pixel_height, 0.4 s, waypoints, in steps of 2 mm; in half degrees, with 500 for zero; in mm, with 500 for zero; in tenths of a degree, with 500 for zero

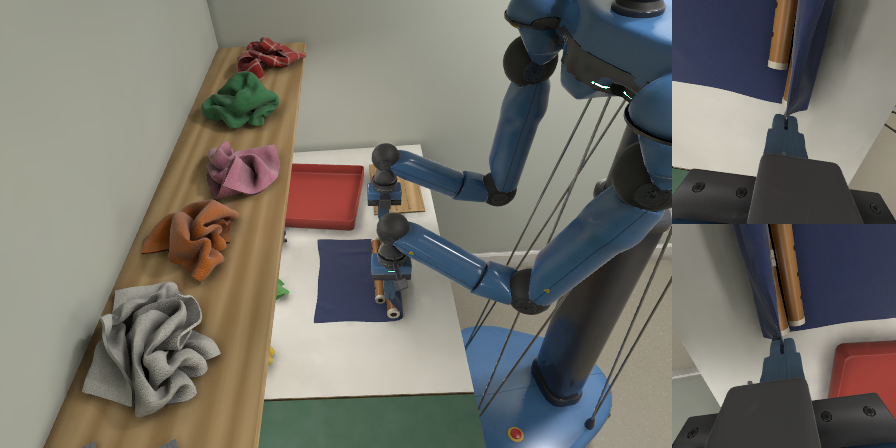R 61 987 1077, -5 100 0, -100 -5 1, 2. L 58 989 802, -4 100 0, 100 4 -1, 2. Base. Camera 1855, -5 68 73, 100 8 0

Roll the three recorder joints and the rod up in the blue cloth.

R373223426500500497503 L378295425500500497501
